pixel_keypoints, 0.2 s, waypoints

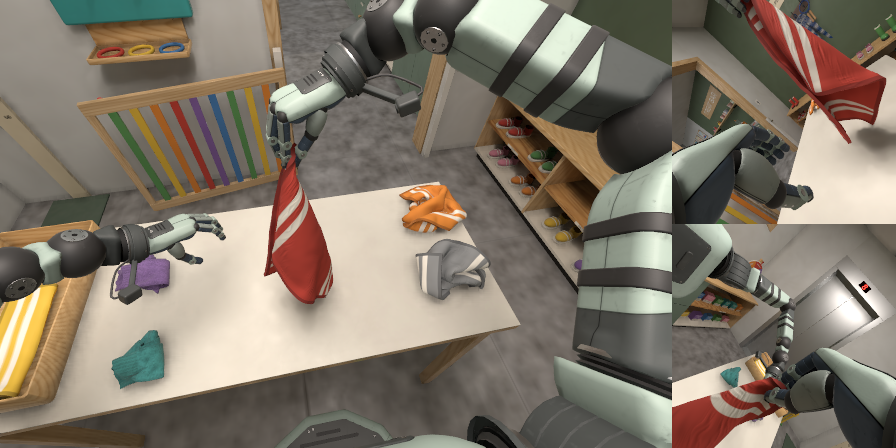R -65 -91 414, -31 69 65, -84 12 -52, 0, tips 16 31 106, 18 44 106, 3 40 106, -11 39 102. L -250 45 593, 33 40 85, -63 77 -11, 49, tips 13 -8 105, 18 -70 106, 4 -70 105, -11 -69 102. Base. Head -10 52. Camera 693, 0 -61 -79

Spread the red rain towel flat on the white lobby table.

R474266500t501534482i497480490m502489493r500500500 L322502513368557503386517504t500496500i500505500m500504500r500504500 E501500
